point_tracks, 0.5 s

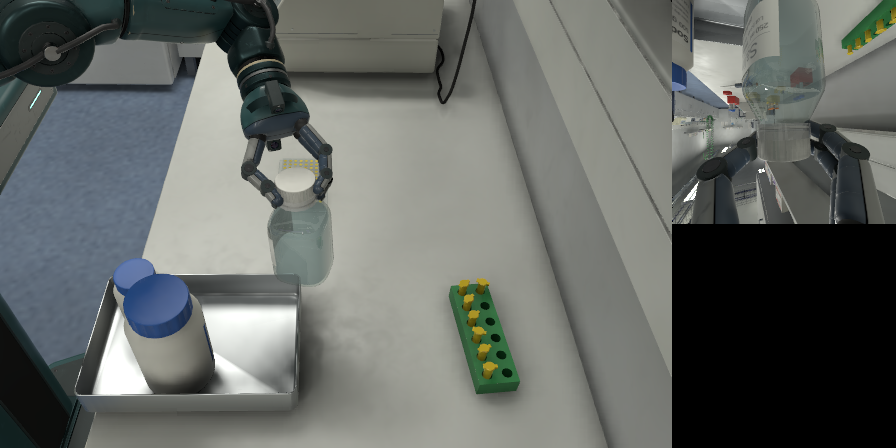R -43 -36 669, 30 92 -26, 94 -24 23, 34, tips 0 -25 121, 10 25 123, -10 21 123. Camera 689, 1 -69 -72
0: (267.6, 97.4, 0.701)
1: (273.4, 196.1, 0.663)
2: (319.6, 185.1, 0.675)
3: (0.000, -0.025, 0.121)
4: (0.010, 0.025, 0.123)
5: (-0.010, 0.021, 0.123)

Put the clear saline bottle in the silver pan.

0: (240.0, 135.4, 0.709)
1: (227.7, 234.0, 0.671)
2: (262.6, 231.3, 0.674)
3: (0.000, -0.001, 0.113)
4: (0.010, 0.007, 0.118)
5: (-0.010, 0.001, 0.116)
